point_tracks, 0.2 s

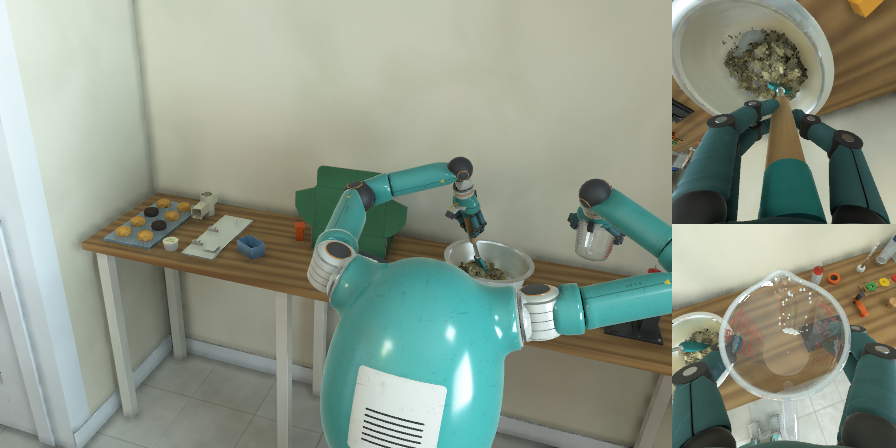R 697 20 1581, 38 38 84, 82 28 -50, 94, tips 0 -56 146, 12 57 147, -12 54 147. L 413 19 1814, 27 74 62, -60 -37 71, 11, tips 0 15 145, 12 -13 146, -12 -13 145. Base. Camera 1027, 3 -89 -45
0: (594.9, 212.5, 1.481)
1: (573.7, 224.4, 1.610)
2: (618.1, 236.6, 1.553)
3: (0.000, -0.056, 0.146)
4: (0.012, 0.057, 0.147)
5: (-0.012, 0.054, 0.147)
10: (464.5, 199.4, 1.740)
11: (466.0, 227.4, 1.825)
12: (473.6, 231.2, 1.803)
13: (0.000, 0.015, 0.145)
14: (0.012, -0.013, 0.146)
15: (-0.012, -0.013, 0.145)
base: (0.000, 0.000, 0.000)

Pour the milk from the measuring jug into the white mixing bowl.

0: (594.9, 212.0, 1.480)
1: (576.5, 224.8, 1.605)
2: (615.1, 235.3, 1.555)
3: (0.000, -0.020, 0.142)
4: (0.012, 0.028, 0.146)
5: (-0.012, 0.025, 0.145)
10: (461.3, 199.4, 1.731)
11: (461.7, 229.4, 1.810)
12: (468.1, 230.6, 1.800)
13: (0.000, -0.015, 0.128)
14: (0.012, 0.013, 0.132)
15: (-0.012, 0.013, 0.132)
